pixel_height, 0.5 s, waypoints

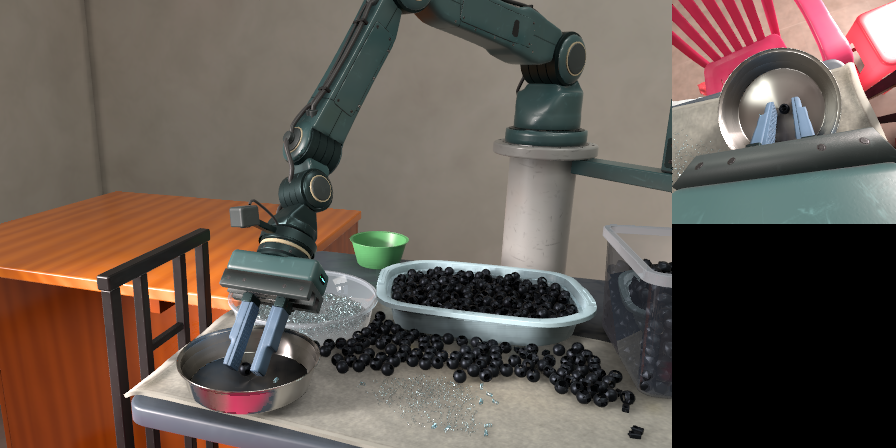R -94 302 572, -26 71 -65, -93 0 37, 22. Camera 334, 0 25 97, 100 -1 0

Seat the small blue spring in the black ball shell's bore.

R269347055517496493500
